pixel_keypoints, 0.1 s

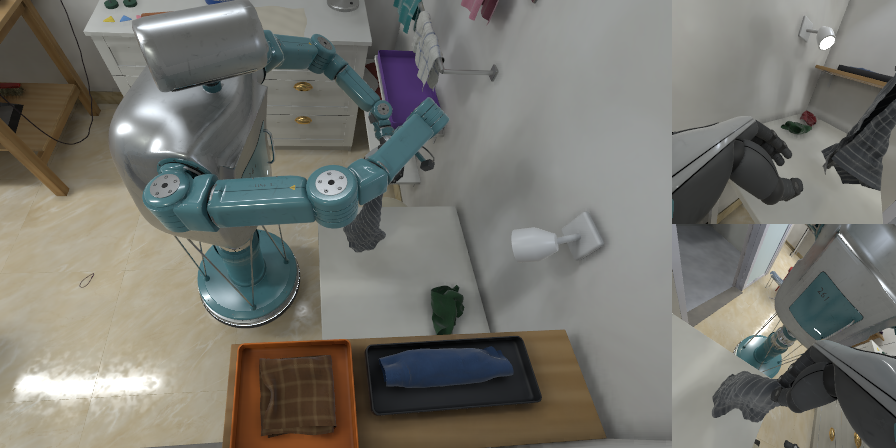R 119 -113 919, 14 51 85, -99 -1 17, 0, tips 16 43 124, 20 52 126, 4 42 123. L 159 -156 1161, -42 91 5, -89 -42 17, 31, tips 15 -24 124, 21 -70 126, 4 -69 125. Base. Camera 1079, 8 -51 -86

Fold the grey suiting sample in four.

R539391499548434499540436500t501515494i500484494m500499499 L562380500541425499552432501t500500500i500500500m500499500 B500500500
